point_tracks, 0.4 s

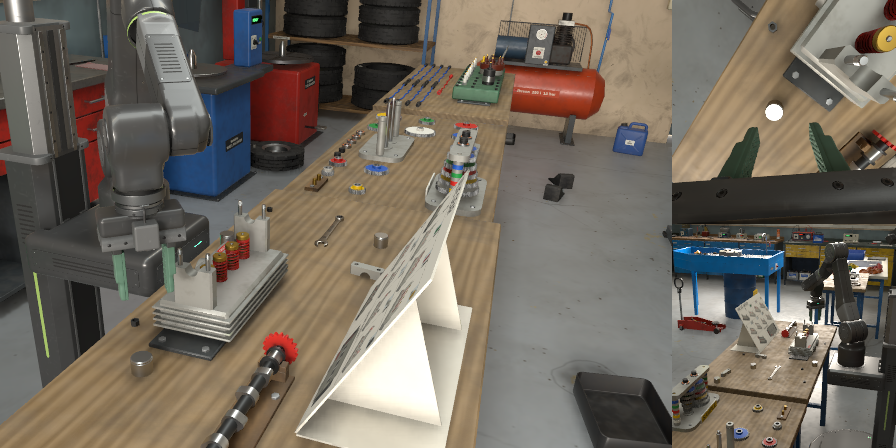R -271 89 883, -5 92 40, 90 -13 42, 52. Base. Camera 1400, 5 -92 -40
0: (139.0, 207.6, 0.835)
1: (119.2, 289.7, 0.868)
2: (171.1, 280.8, 0.898)
base: (0.000, 0.000, 0.000)

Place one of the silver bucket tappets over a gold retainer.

0: (134.1, 255.4, 0.844)
1: (114.4, 335.5, 0.875)
2: (165.5, 324.1, 0.909)
